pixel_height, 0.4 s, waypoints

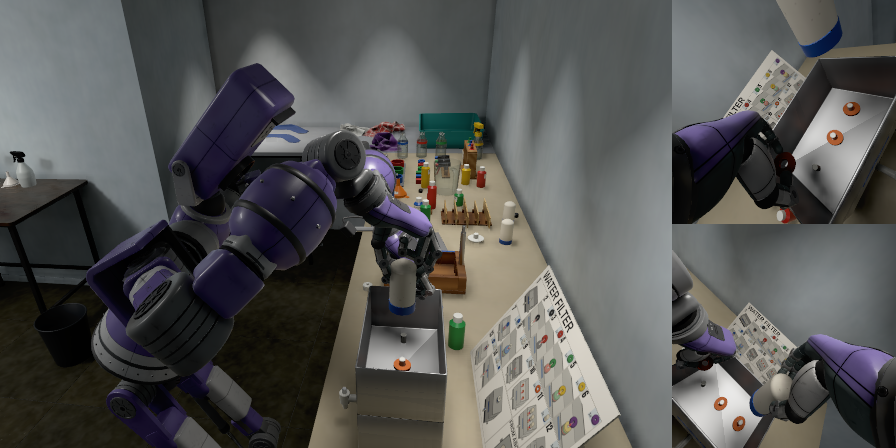R 90 392 649, -1 100 1, 100 0 8, 35, tips 15 22 124, 23 72 125, 6 72 125, -10 43 56. L 116 540 798, -6 98 18, -83 -15 53, 17, tips 17 -24 107, 17 -68 108, 6 -44 64, -10 -43 57. Base. Camera 818, -2 43 90, 100 4 0

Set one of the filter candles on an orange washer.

R403311347499497499485t502524494i498487497m500488497r500500500 L404328197500501499485t500498499i501505498m500500500r500500500 B500500500
